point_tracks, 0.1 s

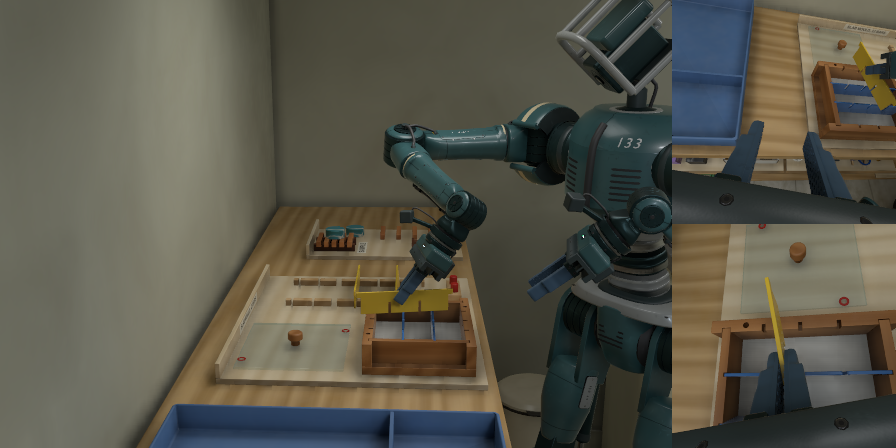R 125 140 1623, -58 80 17, -9 -27 96, 3. L 322 101 1341, -73 58 37, 26 -27 93, 40. Base. Camera 702, -2 -96 -27
0: (437.1, 246.2, 1.604)
1: (400.7, 297.3, 1.612)
2: (398.7, 293.1, 1.635)
10: (599.5, 242.8, 1.297)
11: (537.0, 279.7, 1.369)
12: (535.8, 292.4, 1.313)
base: (0.000, 0.000, 0.000)

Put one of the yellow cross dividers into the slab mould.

0: (449.0, 254.2, 1.569)
1: (410.3, 304.3, 1.589)
2: (409.8, 300.5, 1.608)
10: (599.5, 242.4, 1.297)
11: (537.0, 279.2, 1.370)
12: (535.7, 291.8, 1.313)
